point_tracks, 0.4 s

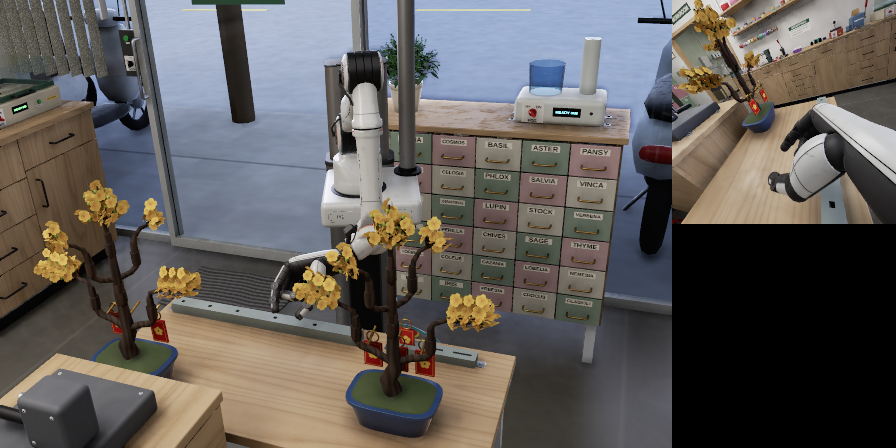R -118 211 1715, -35 84 -41, -89 -17 41, 27, tips 21 33 177, 22 100 178, 9 62 105, -14 57 94, -30 55 84. Base. Camera 1033, -6 -90 -43
0: (305.1, 266.0, 1.765)
1: (295.5, 310.0, 1.706)
2: (279.2, 305.8, 1.725)
3: (0.021, 0.033, 0.177)
4: (0.022, 0.100, 0.178)
5: (0.009, 0.062, 0.105)
6: (-0.014, 0.057, 0.094)
7: (-0.030, 0.055, 0.084)
base: (0.000, 0.000, 0.000)

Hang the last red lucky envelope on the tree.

0: (343.1, 267.2, 1.776)
1: (336.6, 310.9, 1.715)
2: (319.7, 307.4, 1.734)
4: (0.021, 0.100, 0.178)
5: (0.009, 0.062, 0.106)
7: (-0.030, 0.056, 0.084)
